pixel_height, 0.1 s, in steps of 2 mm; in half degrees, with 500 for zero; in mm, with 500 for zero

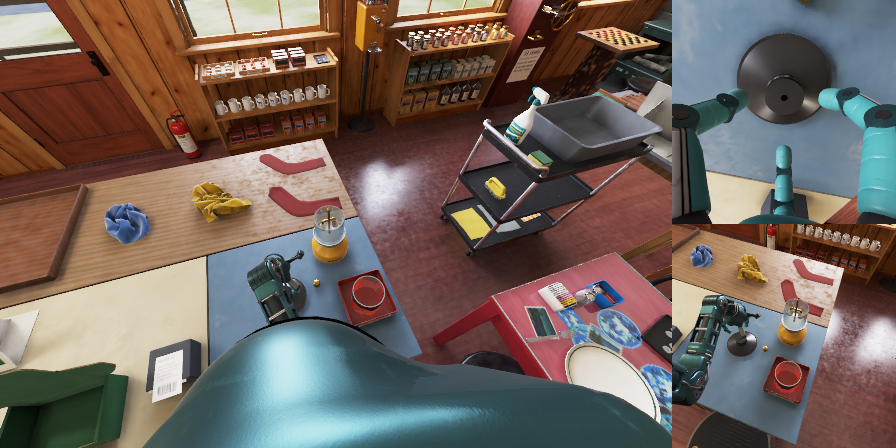R -184 799 313, 0 100 0, 12 0 -99, 77, tips 0 -47 152, 40 23 153, -40 23 152. Camera 1710, 0 81 58, 100 0 0

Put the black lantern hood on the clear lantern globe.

R282288444500500501501t500500500i501500500m500500500
